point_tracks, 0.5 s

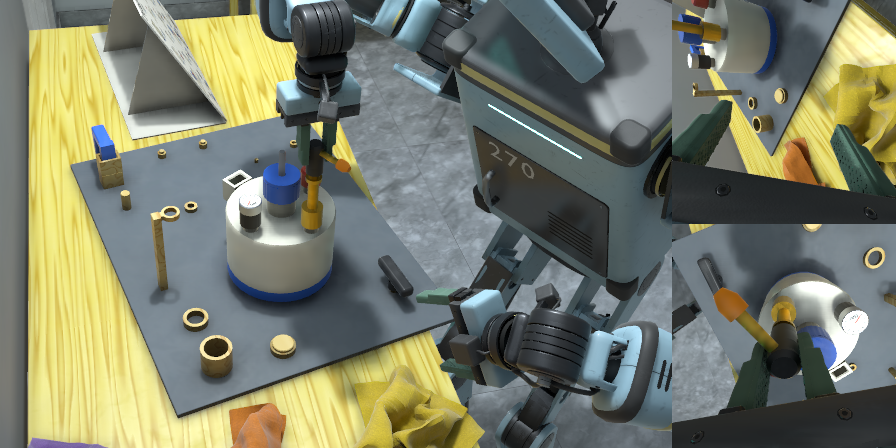R -31 -105 1309, -6 74 67, -93 20 -31, 26. L 137 142 1168, -52 2 85, 34 92 18, 90. Base. Camera 1911, 6 -74 -67
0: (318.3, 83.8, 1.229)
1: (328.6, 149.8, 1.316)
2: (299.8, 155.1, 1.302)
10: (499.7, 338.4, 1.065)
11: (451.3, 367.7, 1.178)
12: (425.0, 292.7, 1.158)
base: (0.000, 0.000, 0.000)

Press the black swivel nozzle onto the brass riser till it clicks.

0: (317.9, 94.4, 1.240)
1: (320.1, 160.2, 1.324)
2: (307.5, 162.5, 1.318)
